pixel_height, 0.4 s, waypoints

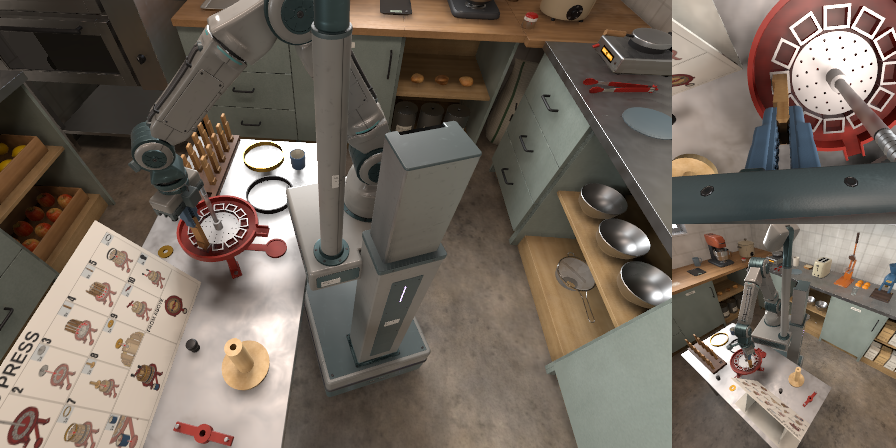R -336 638 496, -1 100 1, 33 0 94, 8. Base. Camera 840, 1 80 61, 100 -1 0

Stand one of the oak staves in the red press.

R191219202500500500520 B500500500
